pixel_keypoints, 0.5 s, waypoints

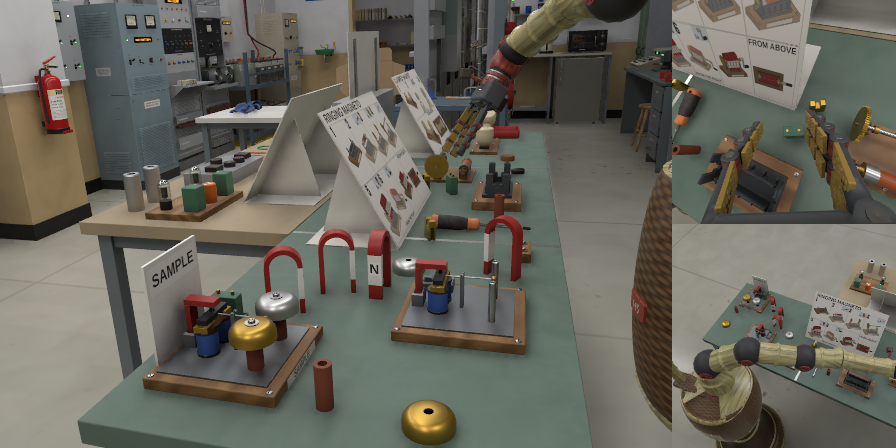R 306 -193 1473, -50 86 7, -13 -16 98, 62. Base. Camera 400, -5 -95 -31

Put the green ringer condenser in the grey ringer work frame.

R645369510622432520612423517 B500500500
